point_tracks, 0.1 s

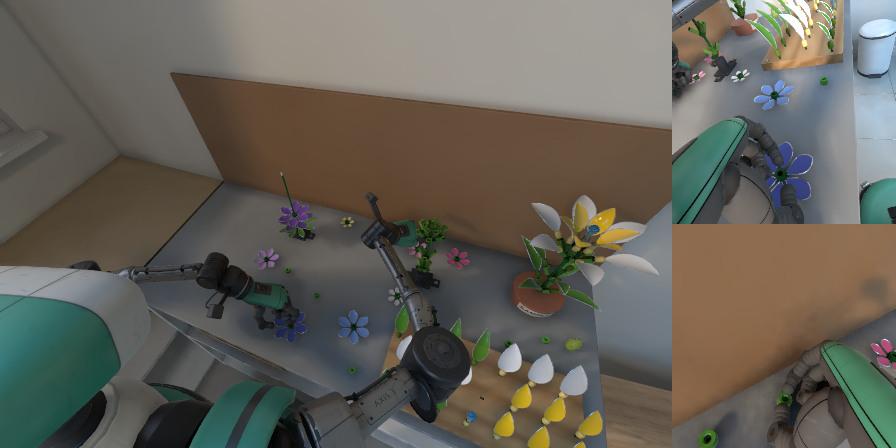R 195 32 945, -2 24 97, 97 -24 8, 3, tips 18 33 105, 18 59 107, 7 44 72, -10 40 64, -21 39 58. L -139 255 752, 14 84 52, -98 18 -2, 12, tips 18 -28 107, 17 -66 108, 6 -44 74, -10 -40 66, -21 -39 60. Base. Camera 761, -10 -64 -76
0: (406.3, 223.9, 0.829)
1: (393.3, 234.0, 0.944)
2: (400.4, 232.2, 0.946)
3: (0.018, 0.033, 0.105)
4: (0.018, 0.059, 0.107)
5: (0.007, 0.044, 0.072)
6: (-0.010, 0.040, 0.064)
7: (-0.021, 0.039, 0.058)
10: (267.2, 290.3, 0.690)
11: (273.2, 326.3, 0.752)
12: (285.8, 324.0, 0.753)
13: (0.018, -0.028, 0.107)
14: (0.017, -0.066, 0.108)
15: (0.006, -0.044, 0.074)
16: (-0.010, -0.040, 0.066)
17: (-0.021, -0.039, 0.060)
base: (0.000, 0.000, 0.000)

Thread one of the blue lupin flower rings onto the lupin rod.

0: (406.3, 223.9, 0.829)
1: (393.9, 233.9, 0.944)
2: (399.9, 232.3, 0.946)
3: (0.018, 0.040, 0.103)
4: (0.019, 0.052, 0.104)
5: (0.007, 0.044, 0.069)
6: (-0.010, 0.040, 0.061)
7: (-0.020, 0.039, 0.056)
10: (267.2, 290.3, 0.690)
11: (273.1, 326.3, 0.752)
12: (285.9, 323.9, 0.753)
13: (0.018, -0.028, 0.106)
16: (-0.010, -0.041, 0.065)
